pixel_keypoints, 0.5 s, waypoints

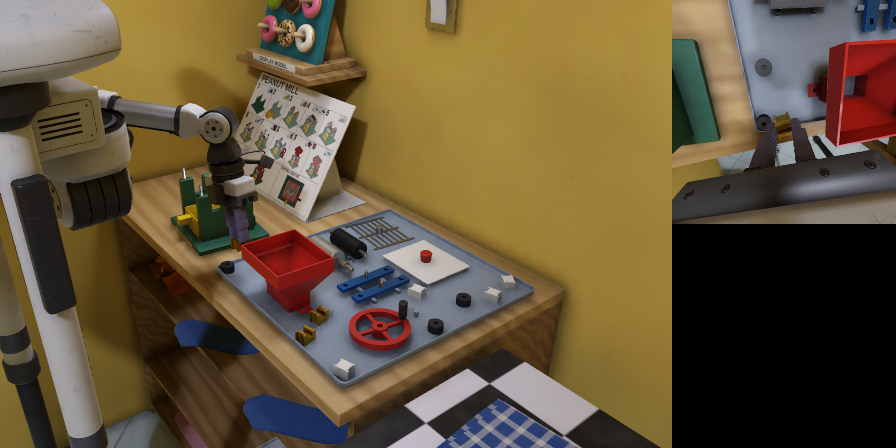R -195 21 1268, 12 94 33, 67 16 -72, 21. Base. Camera 693, 1 -89 -46

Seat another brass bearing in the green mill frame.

R373339545381422538385425549 B500500500
